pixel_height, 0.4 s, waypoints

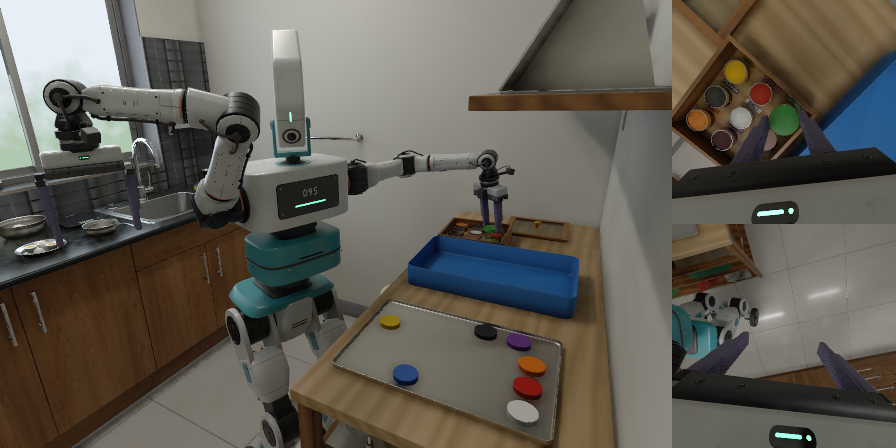R -487 255 757, 0 100 0, -79 0 -61, 128. L 572 505 1411, 17 98 5, 34 -1 -94, 55. Base. Camera 614, -1 32 95, 100 3 0

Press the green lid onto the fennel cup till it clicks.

R099230359 L491234076500500500492 B500500500
